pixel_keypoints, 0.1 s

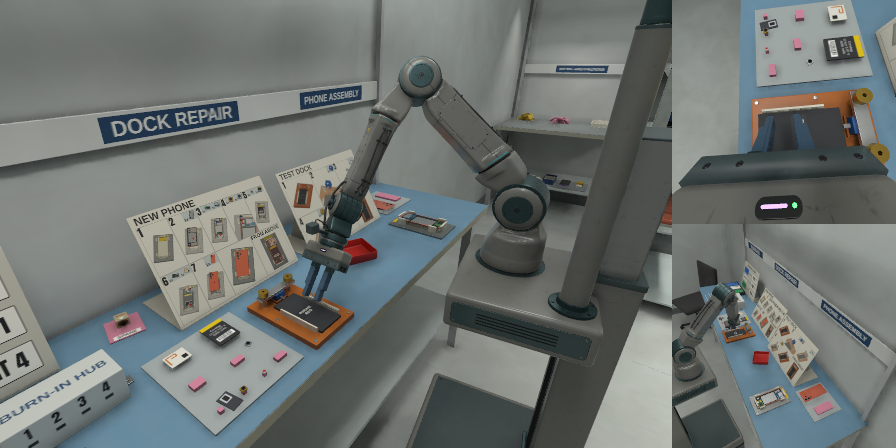R -56 168 899, -36 93 -10, -79 -24 56, 26. Camera 614, -1 -91 -42

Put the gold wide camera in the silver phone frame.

R482550455468627445454616447
